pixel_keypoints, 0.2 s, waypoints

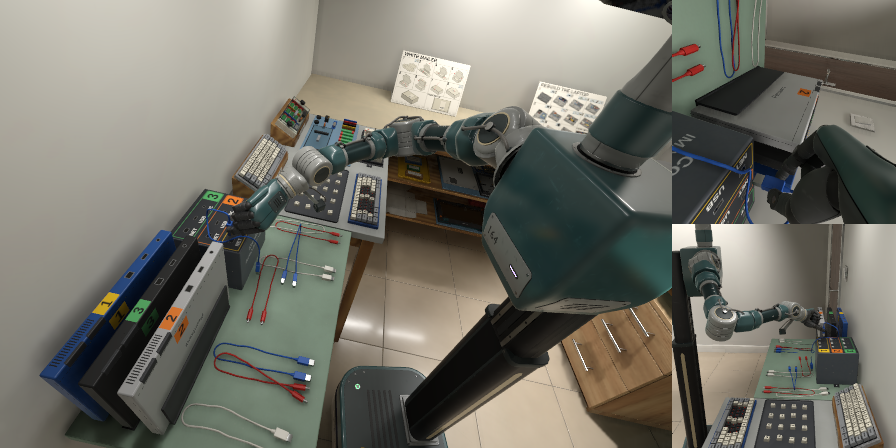R -232 1 700, -92 25 29, -4 70 -71, 3, tips 17 34 124, 16 60 126, 7 45 62, -10 43 56, -22 42 51. Base. Camera 716, 16 -72 -68

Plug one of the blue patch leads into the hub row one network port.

R443482510398500506397507513t500508498i501490497m500500500r500500500l501499500 B500500500
